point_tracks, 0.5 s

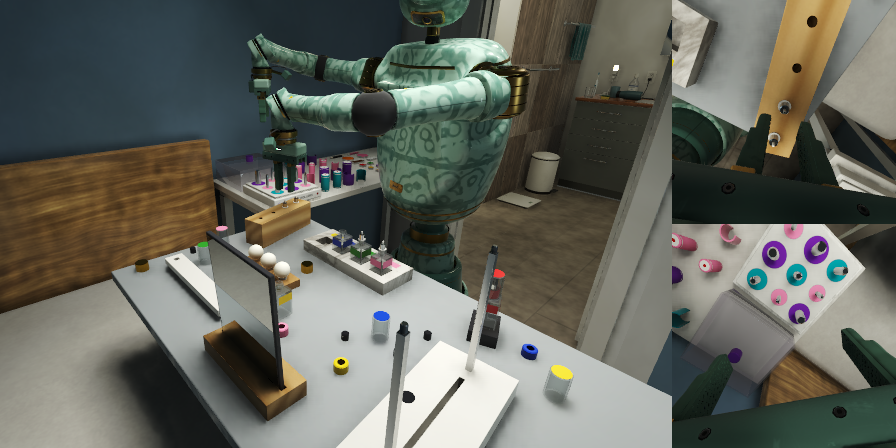R -245 -371 1363, -1 91 41, 8 41 -91, 110. L -137 -102 1076, -3 91 40, -86 -22 45, 27. Base. Camera 1275, 2 -91 -41
0: (261.4, 77.6, 1.314)
1: (265.1, 111.9, 1.422)
2: (261.9, 117.9, 1.303)
10: (283.2, 141.2, 1.028)
11: (277.3, 183.8, 1.087)
12: (291.4, 187.0, 1.066)
base: (0.000, 0.000, 0.000)

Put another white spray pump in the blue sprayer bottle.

0: (261.4, 77.7, 1.314)
1: (265.1, 111.9, 1.422)
2: (261.9, 118.0, 1.303)
10: (283.4, 157.9, 1.043)
11: (277.1, 198.9, 1.103)
12: (291.7, 202.5, 1.081)
